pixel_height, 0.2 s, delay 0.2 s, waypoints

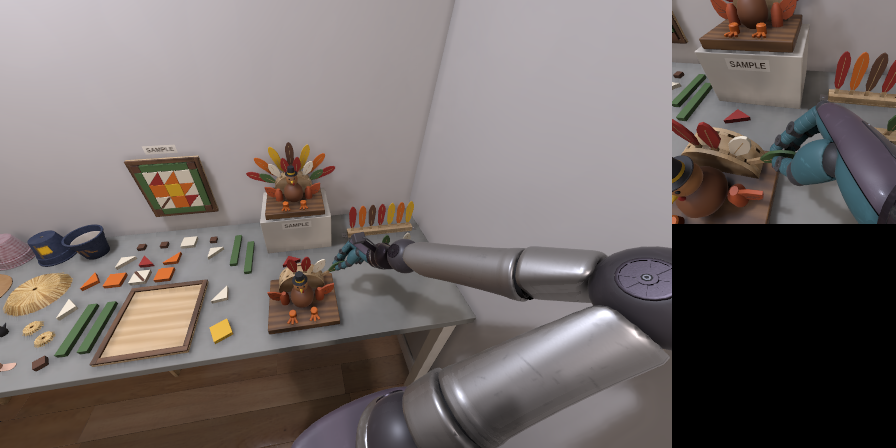R 8 565 487, -62 78 -3, -4 0 100, 0, tips 15 40 124, 24 53 126, 5 54 125, -10 43 56, -22 41 51. Base. Head -20 40. Camera 681, 0 64 77, 100 0 0

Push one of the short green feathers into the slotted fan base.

R334265106500499500500t502517493i498491497m500492496r500500500l501499501 B500500500 E501500
